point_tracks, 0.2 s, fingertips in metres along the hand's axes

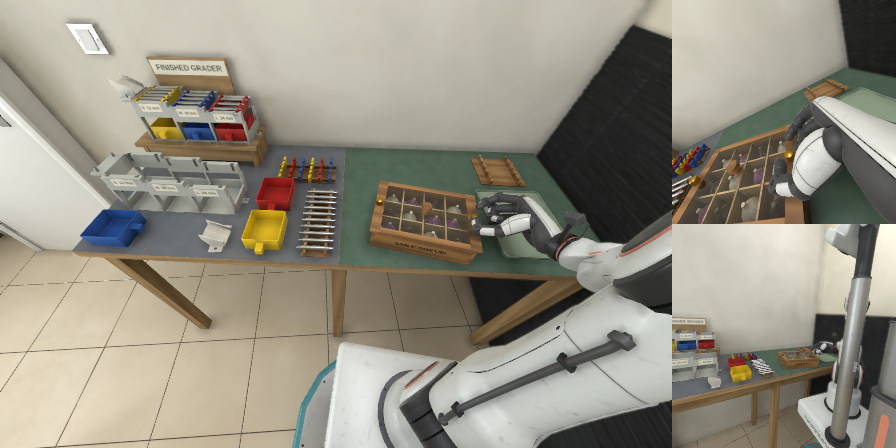R 385 -28 695, -74 -4 68, 52 -66 53, 24, tips 24 35 155, 24 98 156, 9 62 105, -14 57 93, -30 56 84. Base. Camera 614, 0 -64 -77
0: (525.9, 213.7, 0.614)
1: (470.3, 218.2, 0.684)
2: (473.9, 208.2, 0.707)
3 thumb: (0.024, 0.035, 0.155)
4 index: (0.024, 0.098, 0.156)
5 middle: (0.009, 0.062, 0.105)
6 ring: (-0.014, 0.057, 0.093)
7 little: (-0.030, 0.056, 0.084)
base: (0.000, 0.000, 0.000)

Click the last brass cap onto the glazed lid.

0: (524.9, 217.7, 0.620)
1: (469.5, 218.2, 0.685)
2: (473.5, 208.4, 0.708)
